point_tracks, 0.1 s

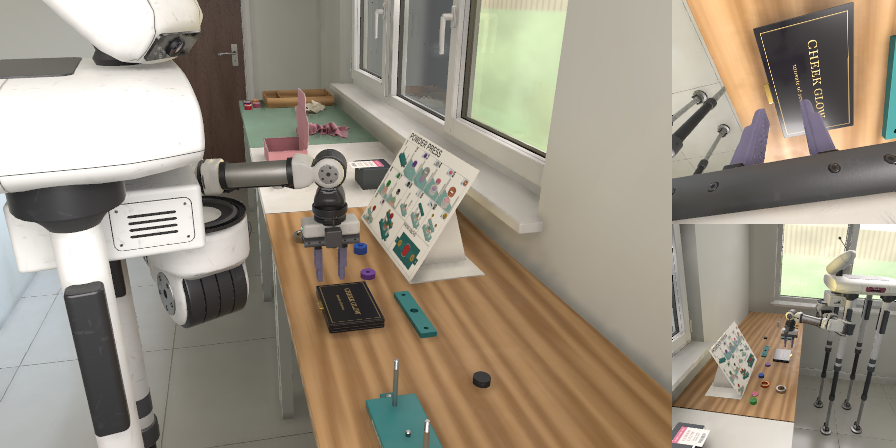R -11 102 1140, 1 93 38, 98 -8 18, 35. Base. Camera 617, 0 -93 -38
0: (328.9, 218.3, 1.095)
1: (316.5, 273.7, 1.135)
2: (342.4, 271.1, 1.145)
base: (0.000, 0.000, 0.000)

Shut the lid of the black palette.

0: (325.2, 196.1, 1.064)
1: (304.2, 254.6, 1.101)
2: (347.1, 250.7, 1.117)
